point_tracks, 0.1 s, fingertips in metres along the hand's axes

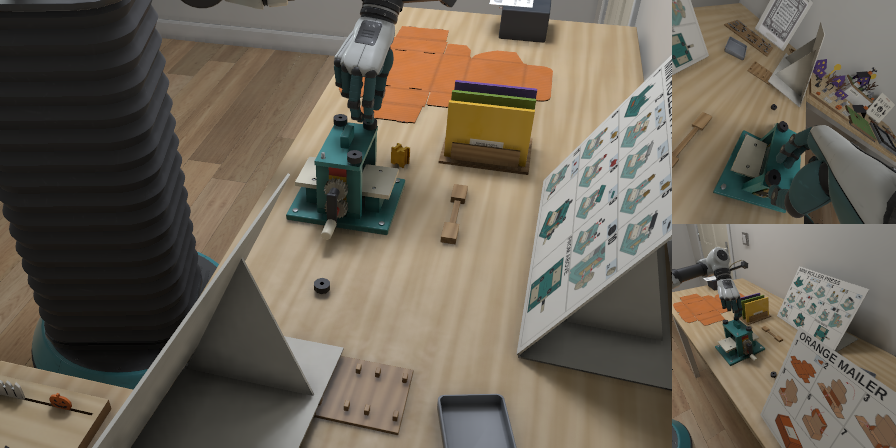R 56 -185 1168, 1 79 61, -44 55 -71, 30, tips 15 25 124, 23 69 125, 7 70 125, -10 40 66, -22 39 60. Base. Camera 720, -1 -79 -61
0: (371.8, 37.1, 1.094)
1: (376.2, 101.2, 1.185)
2: (363.7, 114.8, 1.150)
3 thumb: (0.015, 0.025, 0.124)
4 index: (0.023, 0.069, 0.125)
5 middle: (0.007, 0.070, 0.125)
6 ring: (-0.010, 0.040, 0.066)
7 little: (-0.022, 0.039, 0.060)
base: (0.000, 0.000, 0.000)

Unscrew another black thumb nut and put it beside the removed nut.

0: (371.1, 45.4, 1.103)
1: (375.8, 109.5, 1.190)
2: (363.9, 120.6, 1.162)
3 thumb: (0.015, 0.030, 0.124)
4 index: (0.023, 0.065, 0.125)
5 middle: (0.007, 0.065, 0.125)
7 little: (-0.021, 0.039, 0.060)
base: (0.000, 0.000, -0.001)
